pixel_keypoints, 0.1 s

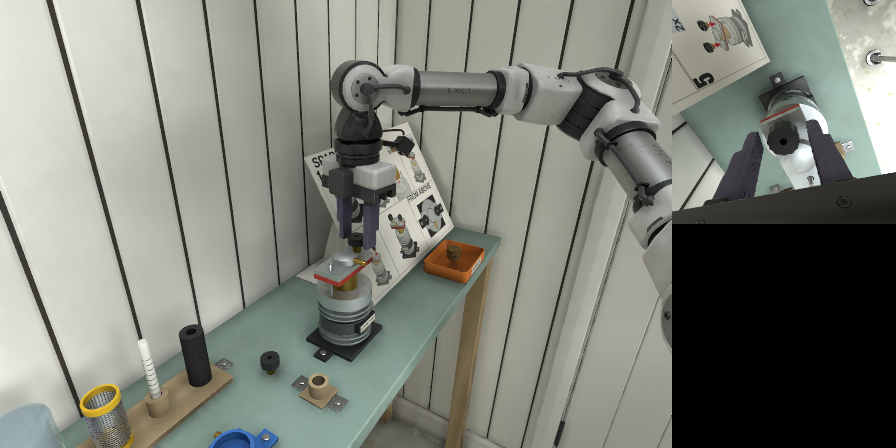R 34 18 631, 2 91 41, 68 29 -67, 42. Camera 445, -2 -91 -41

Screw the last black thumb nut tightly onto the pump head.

R521398495507500495535517495
